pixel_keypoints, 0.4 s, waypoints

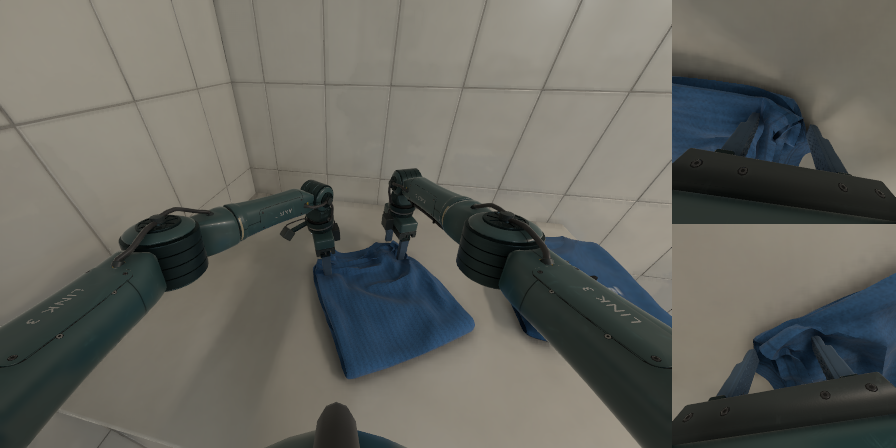R 172 65 709, 0 81 59, 22 58 -79, 73. L -30 103 665, 7 80 60, -21 -57 79, 65. Base. Head 0 36. Camera 1302, 0 -81 -59

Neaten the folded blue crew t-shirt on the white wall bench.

R564483496552520492564547502 L484505498486542492491569504 B500500500 E501500
